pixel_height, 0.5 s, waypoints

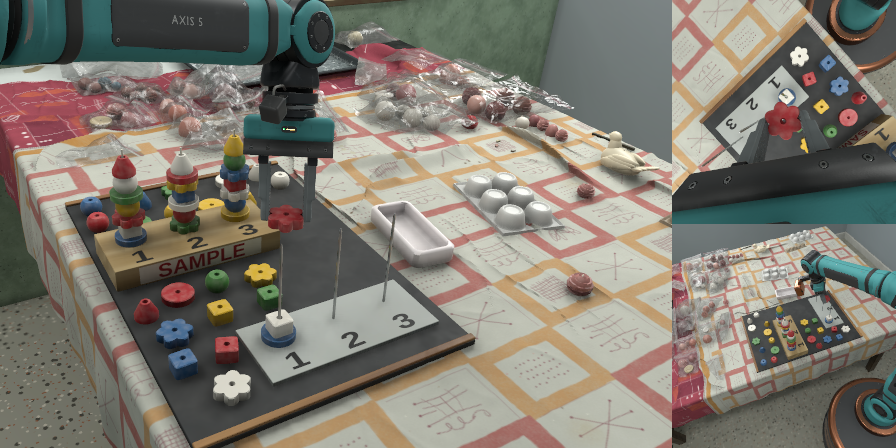R -35 444 758, 1 94 -34, -100 0 -4, 42. Camera 636, 3 52 85, 100 -7 0

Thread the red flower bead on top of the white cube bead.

R282225192499501500492
